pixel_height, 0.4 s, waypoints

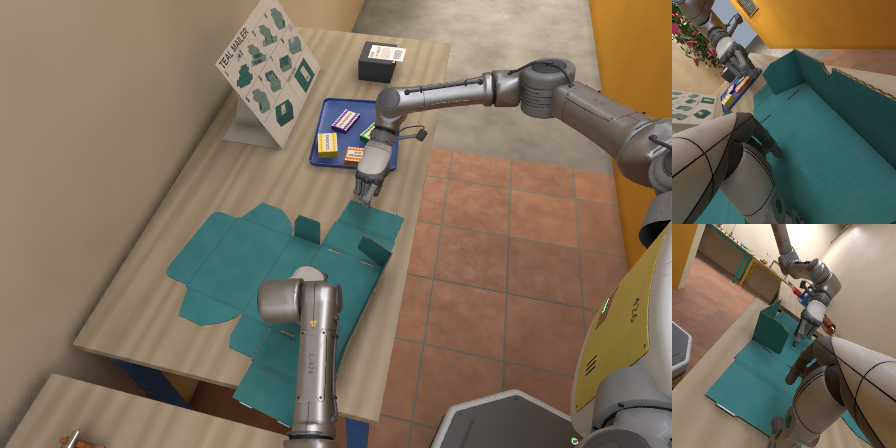R 64 908 792, -10 98 -20, -42 -22 -88, 28, tips 15 20 122, 17 82 123, 7 47 80, -11 43 71. L -83 940 519, -11 99 5, -38 1 -92, 51, tips 11 -4 133, 13 -96 135, 7 -47 79, -11 -43 70. Base. Camera 957, -2 78 62, 100 3 0

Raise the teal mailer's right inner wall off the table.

R371205026499500500501t500500500i500501500m500500500r500500499 L311308001498501499497t500497500i503501501m500500500r500500500 B500500500
